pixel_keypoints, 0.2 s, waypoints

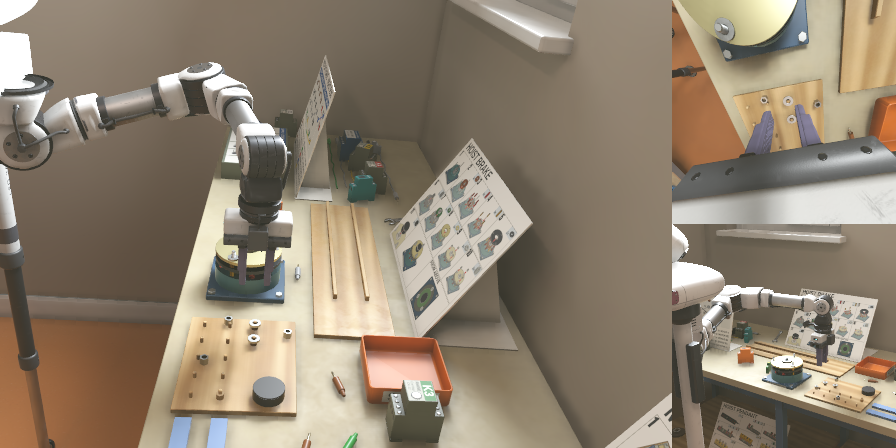R -141 92 1059, -12 88 45, 99 5 15, 31. Base. Camera 684, 11 -89 -45

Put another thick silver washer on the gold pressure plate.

R424526510406614510434616509 B500500500
